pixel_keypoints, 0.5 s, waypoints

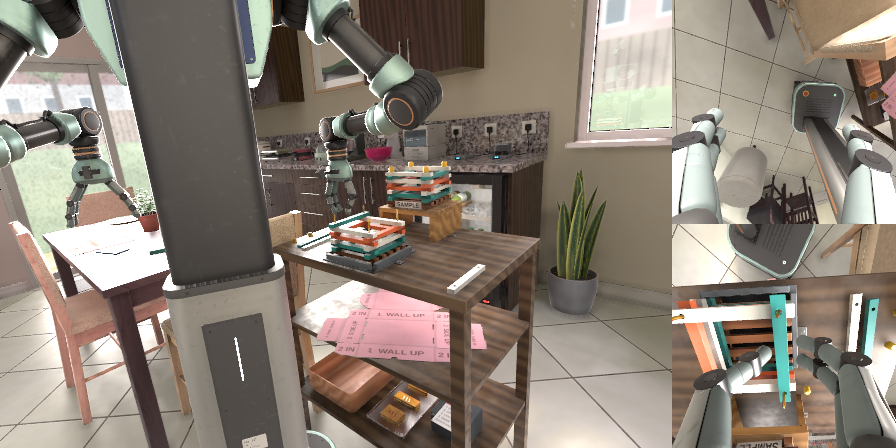R 20 -46 1097, 10 96 25, -70 -12 70, 27, tips 0 -23 146, 12 21 147, -12 21 147. L -597 -19 936, 9 96 25, 96 -16 23, 126, tips 0 75 145, 12 -74 147, -12 -74 147. Base. Camera 385, -9 -96 -26

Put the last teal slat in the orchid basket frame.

R478422621486475623478474613t500502500i500497501m500497501 L257418501
